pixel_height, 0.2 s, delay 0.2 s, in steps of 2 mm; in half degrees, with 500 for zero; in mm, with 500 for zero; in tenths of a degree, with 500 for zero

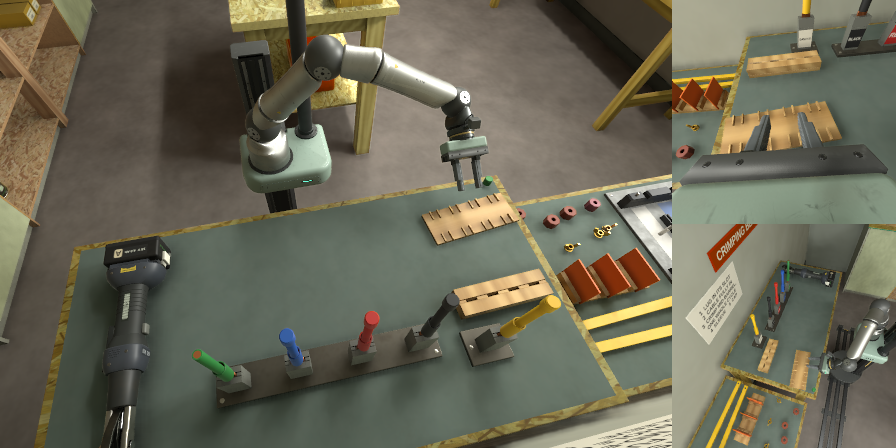R 363 736 580, 18 53 -83, -98 0 -21, 39. Base. Camera 1938, 1 85 53, 100 -1 0

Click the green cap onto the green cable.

R485175584500500500500 B500500500
